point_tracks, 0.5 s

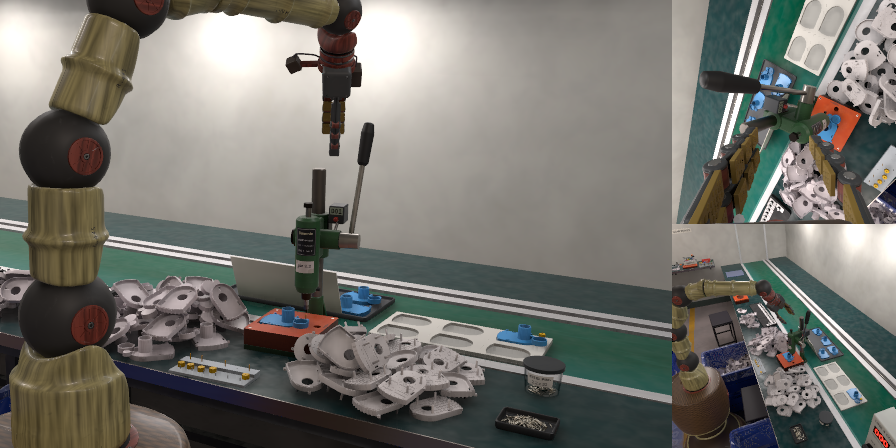R -4 -176 1535, -3 71 70, 3 71 -71, 59. Base. Camera 596, 3 -98 -20
0: (334.8, 84.8, 1.450)
1: (332.3, 122.8, 1.563)
2: (333.4, 147.6, 1.507)
base: (0.000, 0.000, 0.000)

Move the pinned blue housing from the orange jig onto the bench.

0: (281.7, 133.6, 1.439)
1: (291.4, 174.5, 1.541)
2: (299.1, 192.4, 1.492)
